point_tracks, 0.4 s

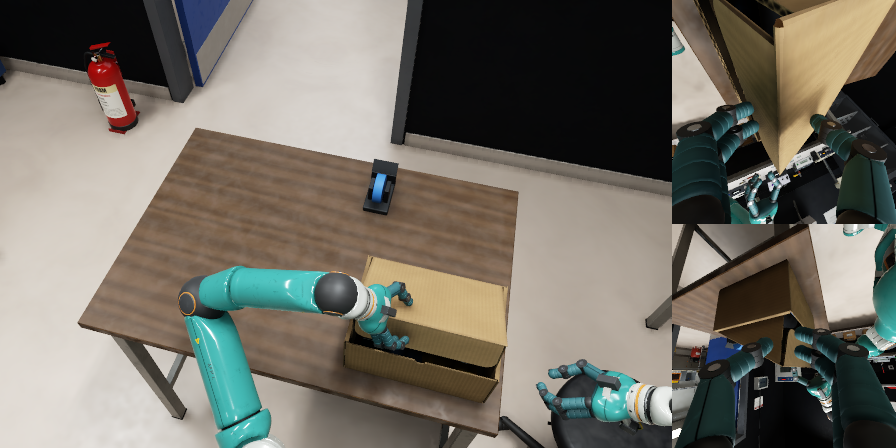R 394 291 987, -59 4 80, -61 63 -48, 23, tips 0 -21 146, 12 20 147, -12 19 146. L 132 190 1071, 56 32 76, 26 -94 21, 59, tips 0 38 146, 12 -40 147, -12 -36 147. Base. Camera 1184, 1 -60 -80
0: (617.4, 396.7, 0.890)
1: (555.7, 373.3, 0.997)
2: (545.8, 391.7, 0.977)
3: (0.000, -0.021, 0.146)
4: (0.012, 0.020, 0.147)
5: (-0.012, 0.019, 0.146)
10: (370.7, 306.7, 0.980)
11: (406.3, 299.4, 1.080)
12: (397.1, 338.6, 1.063)
13: (0.000, 0.038, 0.146)
14: (0.012, -0.040, 0.147)
15: (-0.012, -0.036, 0.147)
base: (0.000, 0.000, 0.000)

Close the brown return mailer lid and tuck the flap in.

0: (617.1, 396.4, 0.891)
1: (555.6, 373.1, 0.998)
2: (545.7, 391.4, 0.977)
4: (0.012, 0.019, 0.147)
10: (370.5, 307.9, 0.983)
11: (406.2, 300.7, 1.082)
12: (397.0, 339.0, 1.067)
13: (0.000, 0.038, 0.145)
14: (0.012, -0.038, 0.147)
15: (-0.012, -0.037, 0.147)
